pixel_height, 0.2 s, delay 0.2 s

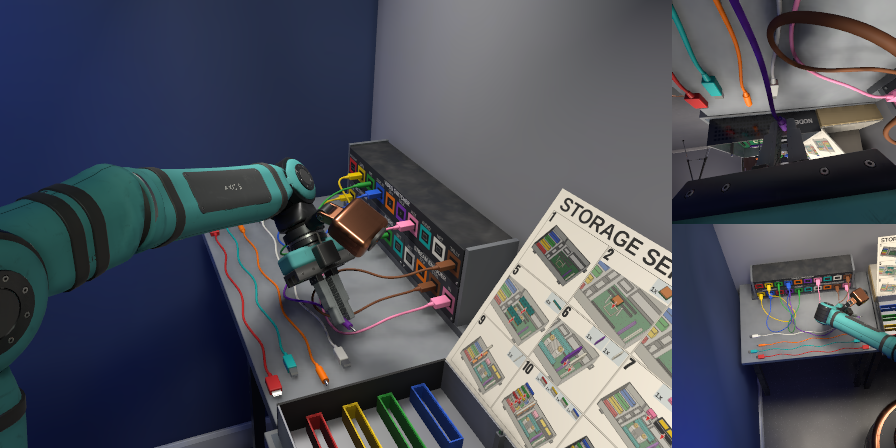R 22 560 720, 44 71 -55, 78 0 63, 10. Camera 641, 1 48 88, 100 -2 0

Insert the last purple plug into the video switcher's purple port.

R302287109500460499491
